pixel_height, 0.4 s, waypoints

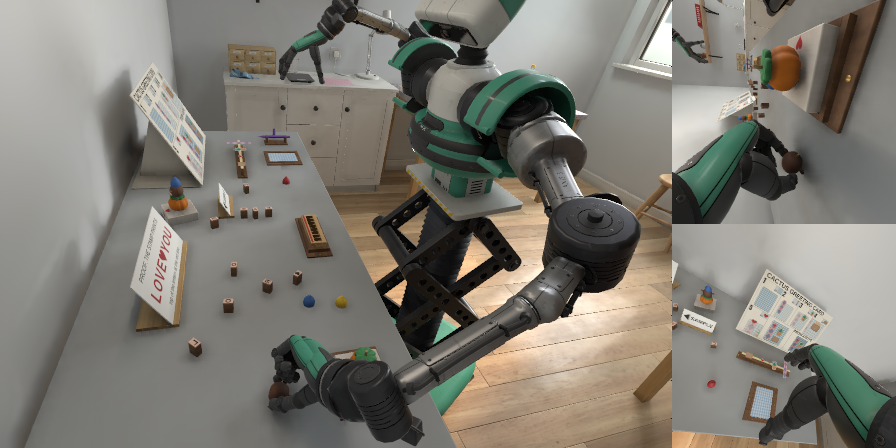R -76 245 1181, -1 100 0, -100 -1 -1, 96, tips 15 -12 123, 21 106 124, 4 106 125, -13 107 122, -28 104 102. L -33 524 342, -68 74 1, -1 0 -100, 15, tips 15 -26 125, 15 -67 126, 6 -43 74, -10 -40 66, -22 -39 60. Base. Camera 550, 6 54 84, 99 -10 0

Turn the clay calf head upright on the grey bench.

R301077306 L278388027500500500485t501495498i501507498m500500497r500500497l501500497
